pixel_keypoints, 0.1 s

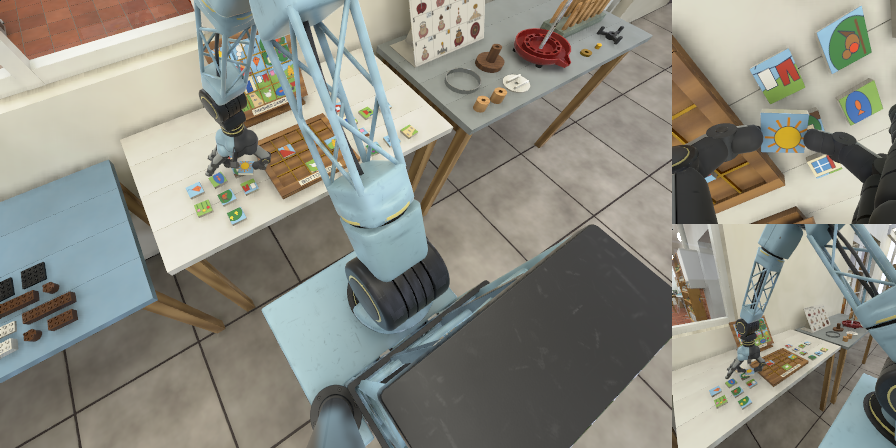R -295 -188 942, -9 40 91, -100 -2 -9, 39, tips 0 -33 158, 30 112 167, 0 30 160, -30 114 166. Camera 803, 0 -46 -89

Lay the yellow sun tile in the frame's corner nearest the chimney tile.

R412361523424398522411400518t500503499i500499500m500497499r500504497
